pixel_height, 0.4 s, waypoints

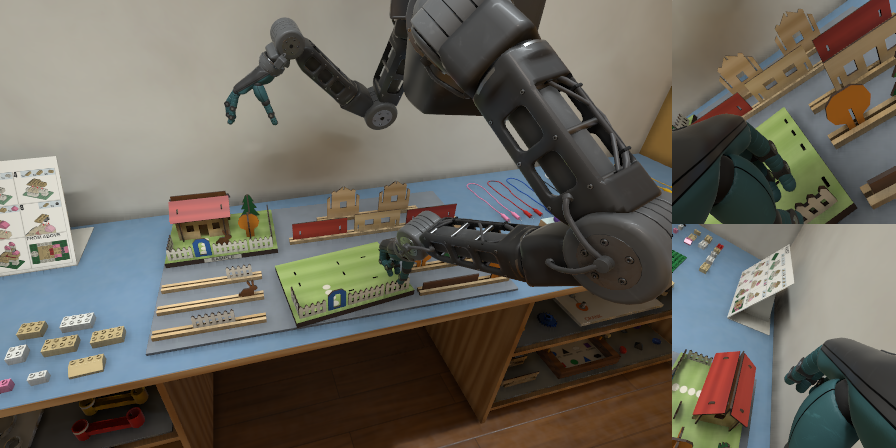R -219 348 991, 0 100 0, -100 0 9, 96, tips 15 -12 123, 21 106 124, 4 106 125, -13 107 122. L 149 622 690, 1 100 0, 29 0 -96, 17, tips 15 -31 124, 22 -64 125, 4 -63 124, -10 -40 67. Base. Camera 705, 0 57 82, 100 0 0

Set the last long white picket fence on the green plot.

R251119356 L339273115500502500503t500503500i501500501m502499501r500500500 B500500500
